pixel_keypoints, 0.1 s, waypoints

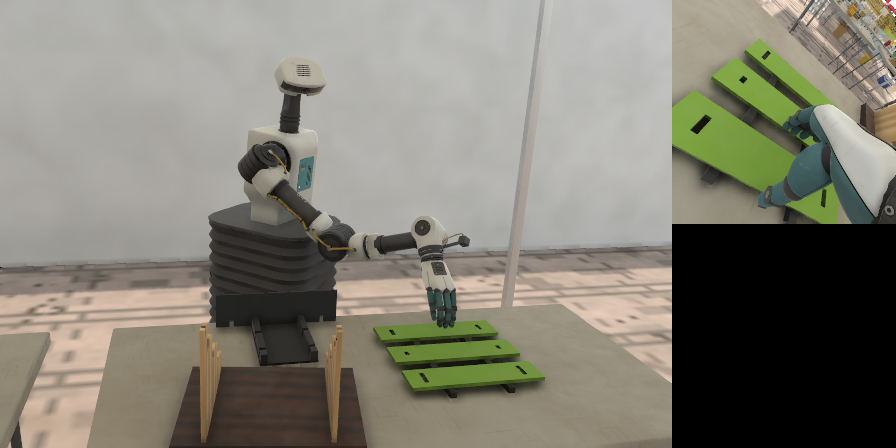R 274 234 1659, -4 96 27, 24 28 -93, 90, tips 15 -6 125, 21 99 125, 4 99 126, -12 100 122, -27 98 106. Base. Camera 746, 5 -96 -28

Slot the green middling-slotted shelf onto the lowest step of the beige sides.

R607579504595631504611657504t500500500i500500500m500500500r500499500l500502500 B500500500
